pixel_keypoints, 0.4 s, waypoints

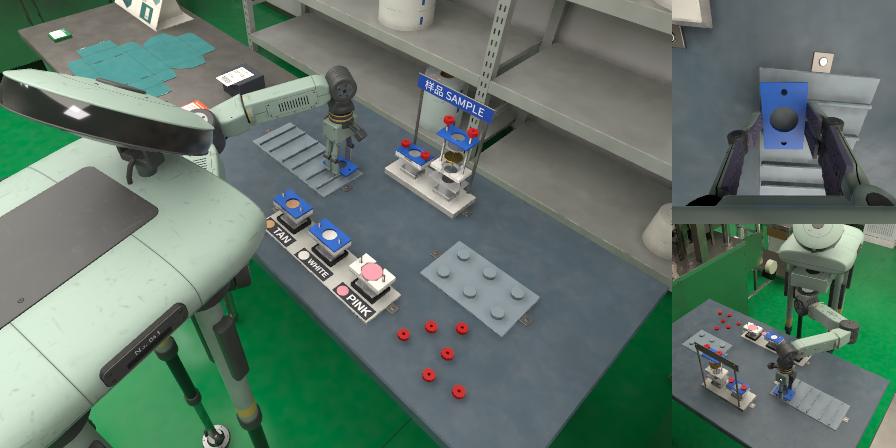R 13 -180 1353, 1 68 73, -69 53 -49, 53. Base. Camera 899, 0 -68 -73

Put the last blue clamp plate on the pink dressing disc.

R507345452514391454498408457
